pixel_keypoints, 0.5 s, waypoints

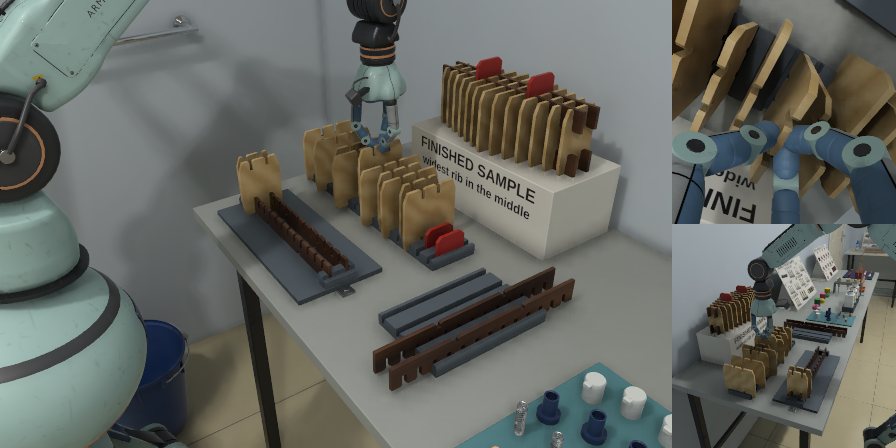R 79 -146 1081, 6 86 51, -51 -42 75, 1, tips 0 -12 146, 6 5 144, -5 5 145. Base. Camera 579, -5 -86 -52

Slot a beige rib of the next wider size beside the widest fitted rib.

R509201437517312435507305445t500520489i479487482m522486482
